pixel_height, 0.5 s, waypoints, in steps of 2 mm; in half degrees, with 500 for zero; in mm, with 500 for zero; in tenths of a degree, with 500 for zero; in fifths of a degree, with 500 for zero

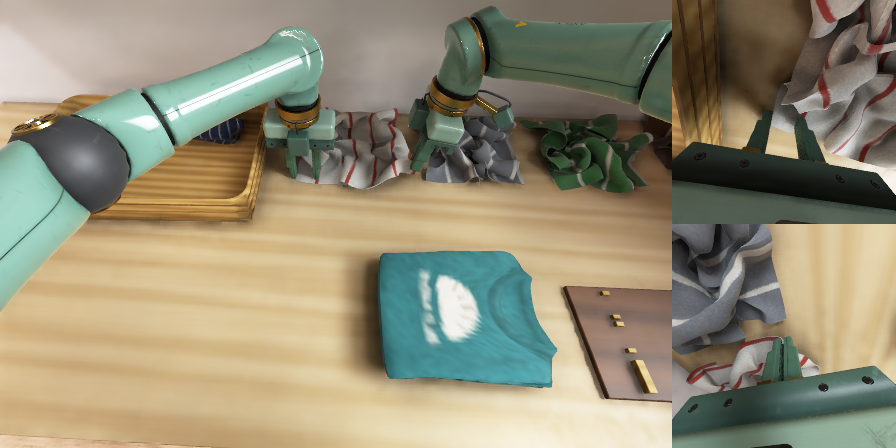R 147 420 438, -17 99 0, -8 -1 -100, 2. L -58 444 440, -1 100 -1, 100 1 -4, 32. Base. Head 3 54. Camera 1238, 0 81 58, 100 0 0

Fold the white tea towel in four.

R416161409500500500498 L304171395499501500493 B500500500
